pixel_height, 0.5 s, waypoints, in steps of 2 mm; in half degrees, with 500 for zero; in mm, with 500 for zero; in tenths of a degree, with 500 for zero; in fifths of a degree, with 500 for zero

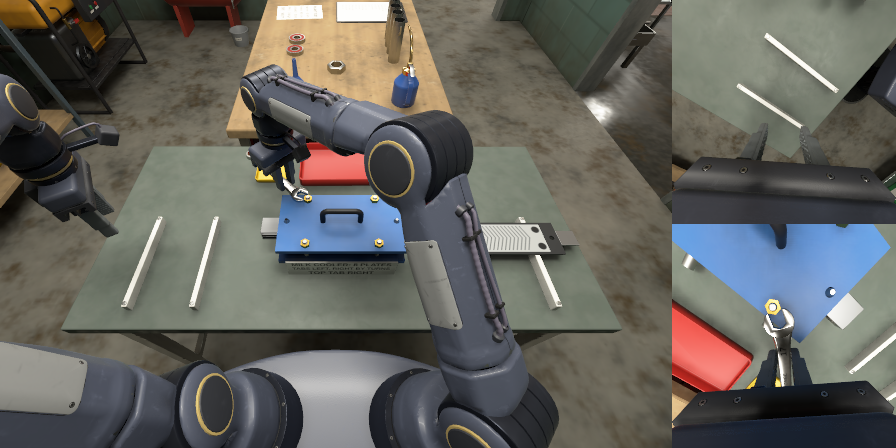R -116 515 476, 0 100 0, -71 0 -71, 19. L -407 436 314, 0 100 0, 50 0 -87, 45. Base. Head 0 55. Camera 1452, 0 82 57, 100 0 0

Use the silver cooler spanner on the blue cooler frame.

R291184469500500500482 L106218508 B500500500
